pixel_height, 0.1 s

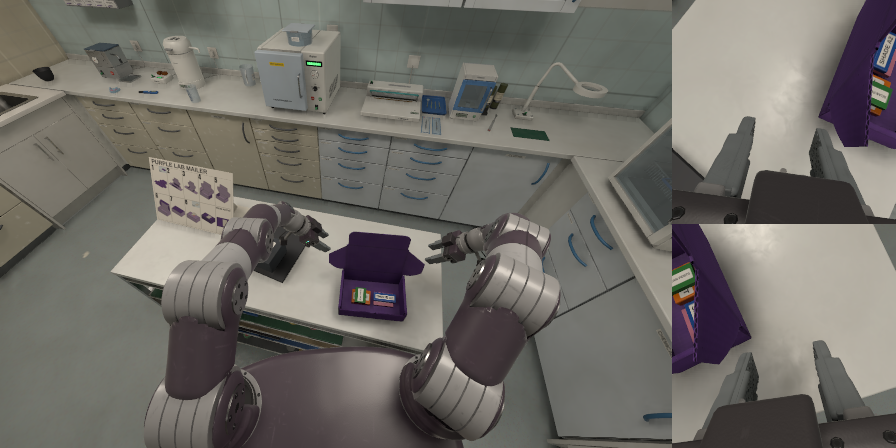R 344 775 493, -52 82 25, 39 -3 92, 52. L -42 774 544, 56 82 11, 13 4 -99, 52. Base. Camera 953, 0 78 63, 100 0 0

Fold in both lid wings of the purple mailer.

R426256178502496501500 L328245179501504498500 B500500500
